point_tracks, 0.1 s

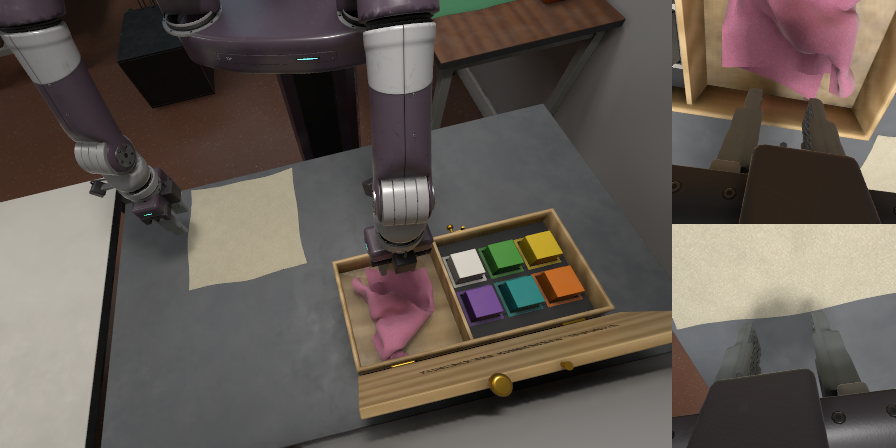R -342 -11 732, 11 45 89, 19 87 -46, 44. L 105 71 602, 11 46 88, -97 23 0, 35. Base. Camera 1475, -10 -46 -88
0: (145.1, 188.2, 0.625)
1: (178.9, 205.8, 0.747)
2: (178.0, 230.9, 0.717)
10: (397.0, 233.6, 0.496)
11: (378.7, 265.9, 0.602)
12: (408.6, 258.8, 0.602)
base: (0.000, 0.000, 0.000)

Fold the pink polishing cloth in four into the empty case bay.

0: (144.9, 188.2, 0.626)
1: (178.8, 205.8, 0.747)
2: (177.9, 230.9, 0.717)
10: (381.8, 232.9, 0.525)
11: (366.6, 263.9, 0.631)
12: (395.1, 257.1, 0.631)
